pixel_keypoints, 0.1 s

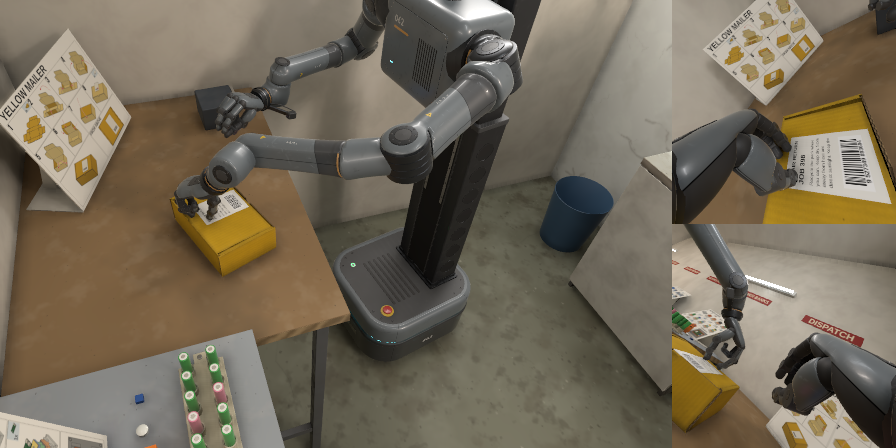R -289 -248 1320, -57 81 -13, -21 -29 -93, 12, tips 17 33 123, 25 62 124, 6 61 124, -13 40 66. L -319 -29 1188, -8 68 73, 94 30 -18, 26, tips 16 -25 123, 25 -67 125, 6 -67 125, -13 -40 67. Base. Camera 1743, 5 -69 -72

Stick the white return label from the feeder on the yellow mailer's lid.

R417307500393365503387354497t500500500i500500500m500499500r500500500 L359425500373485501358479499t500497500i500503500m500503500r500500500 B500500500
